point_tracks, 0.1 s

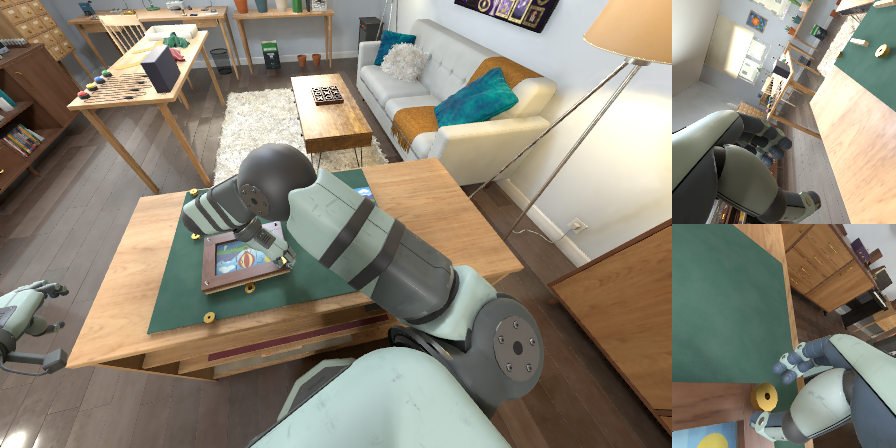R -146 92 596, 0 61 79, 91 33 -26, 39, tips 12 13 104, 20 66 106, 5 65 105, -8 34 55. L -533 163 430, -31 33 89, 27 93 -25, 47, tips 12 -10 104, 17 -69 105, 3 -69 105, -11 -69 102. Base. Head -34 52. Camera 600, 0 -61 -79
0: (269.6, 231.5, 0.501)
1: (271.0, 253.4, 0.604)
2: (289.7, 261.8, 0.589)
3: (0.012, 0.013, 0.104)
4: (0.020, 0.066, 0.106)
5: (0.005, 0.065, 0.105)
6: (-0.008, 0.034, 0.055)
10: (-8.0, 308.4, 0.324)
11: (56.8, 326.1, 0.422)
12: (58.2, 290.5, 0.439)
13: (0.012, -0.010, 0.104)
14: (0.017, -0.069, 0.105)
15: (0.003, -0.069, 0.105)
16: (-0.011, -0.069, 0.102)
base: (0.000, 0.000, 0.000)
head: (-0.588, 0.911)

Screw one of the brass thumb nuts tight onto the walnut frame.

0: (269.6, 231.5, 0.501)
1: (271.0, 253.5, 0.604)
2: (289.7, 261.8, 0.589)
6: (-0.008, 0.034, 0.056)
10: (-8.0, 308.3, 0.324)
11: (56.8, 326.2, 0.422)
12: (58.2, 290.4, 0.439)
13: (0.012, -0.009, 0.105)
14: (0.018, -0.070, 0.105)
15: (0.003, -0.069, 0.106)
